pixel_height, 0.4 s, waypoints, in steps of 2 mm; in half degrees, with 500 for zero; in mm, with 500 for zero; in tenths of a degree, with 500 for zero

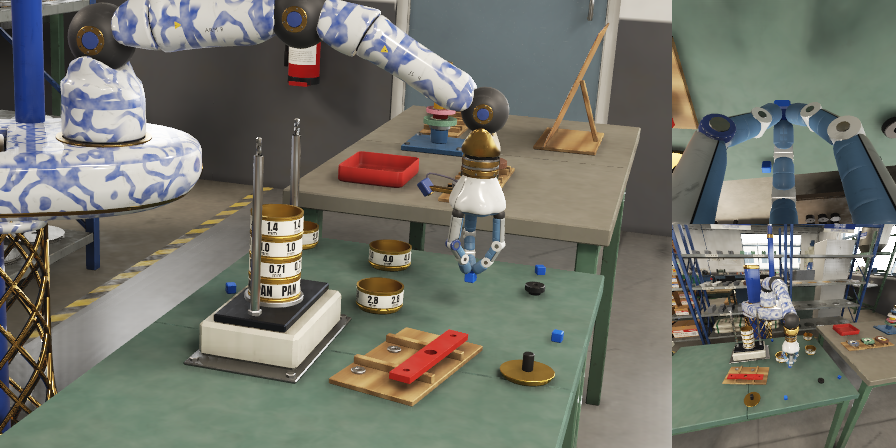R 245 556 1727, -1 100 0, 83 1 55, 5, tips 0 -11 147, 9 5 148, -8 4 147. Base. Camera 1384, 1 28 96, 100 -4 0

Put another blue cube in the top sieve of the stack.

R471263414500500500495t500506497i491495495m507496496 B484546538
